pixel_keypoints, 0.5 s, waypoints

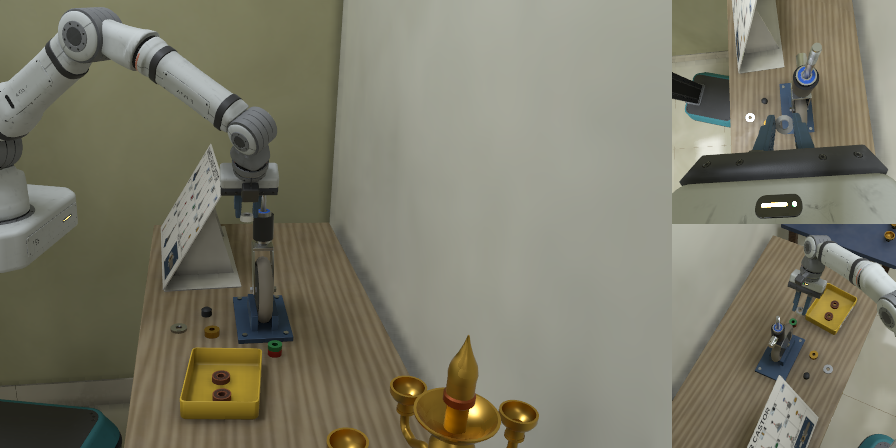R -184 -27 1373, -15 63 76, 98 -2 21, 24. Camera 767, 6 -93 -36

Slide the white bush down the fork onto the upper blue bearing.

R437341536422404531431404530
